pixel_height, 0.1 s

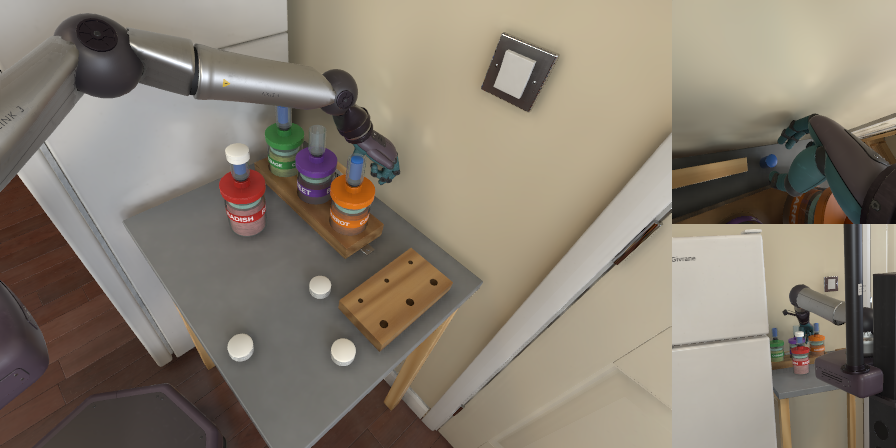R 114 547 643, -10 99 7, 99 10 6, 43, tips 15 17 124, 24 75 126, 6 76 126, -10 41 65, -21 40 59. Camera 630, 5 74 67, 100 -7 0

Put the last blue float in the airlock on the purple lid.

R368179070501503500501t500500500i500500500m500500500r500500499l500500500
